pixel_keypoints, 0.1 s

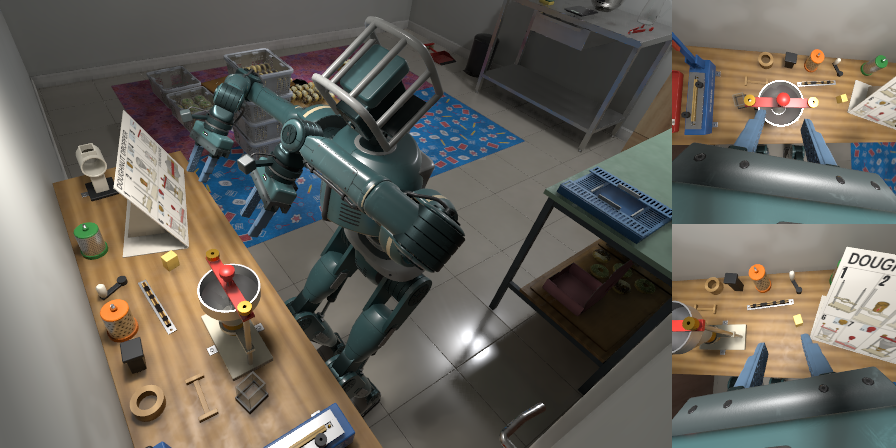R -360 -134 1109, -46 85 27, -71 -53 47, 47. L -172 -6 863, -53 73 43, -39 -66 65, 50. Base. Camera 1790, 8 -73 -68

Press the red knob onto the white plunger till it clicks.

done
